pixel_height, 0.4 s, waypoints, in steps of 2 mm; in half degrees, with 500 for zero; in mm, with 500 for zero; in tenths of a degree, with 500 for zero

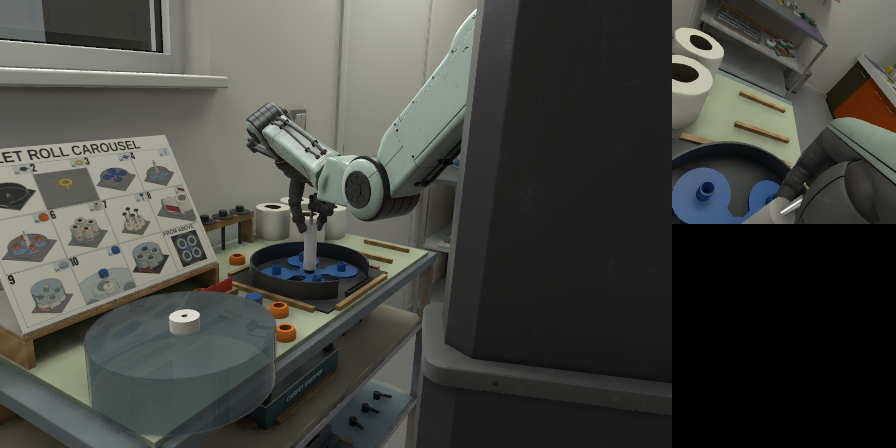R -42 328 1139, 0 100 1, 83 0 55, 12, tips 19 35 148, 21 77 150, 8 53 77, -13 51 68. Base. Camera 1342, 1 27 96, 100 -5 0

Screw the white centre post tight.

R310223507499520499488t503512497i501487497m500501499r500501500 B500500500
